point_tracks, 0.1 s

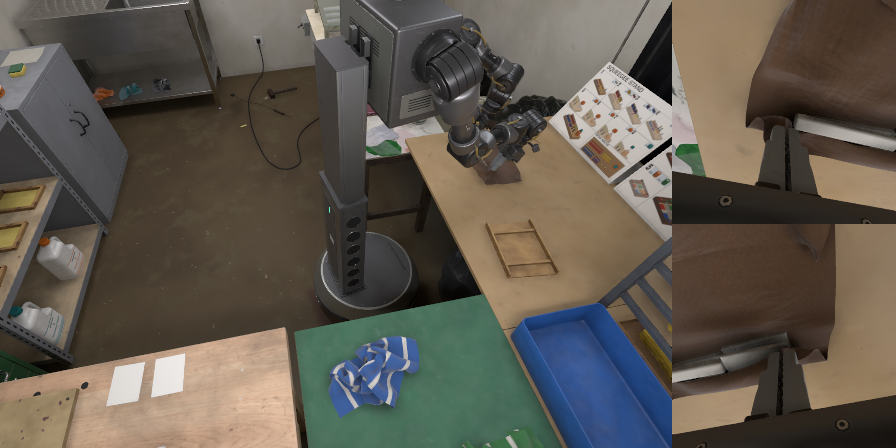R 623 -227 1421, -35 63 70, 13 77 -63, 2. L 585 -375 1540, -25 64 73, 13 77 -63, 2. Base. Camera 1864, -4 -63 -77
0: (513.8, 141.8, 1.338)
1: (491.6, 163.8, 1.428)
2: (493.8, 167.5, 1.414)
10: (487.1, 111.2, 1.453)
11: (472.5, 137.1, 1.534)
12: (470.6, 133.9, 1.547)
base: (0.000, 0.000, 0.000)

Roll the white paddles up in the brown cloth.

0: (515.7, 141.6, 1.337)
1: (493.3, 163.6, 1.427)
2: (495.5, 167.2, 1.414)
10: (488.0, 110.6, 1.453)
11: (474.0, 136.4, 1.535)
12: (472.3, 133.6, 1.548)
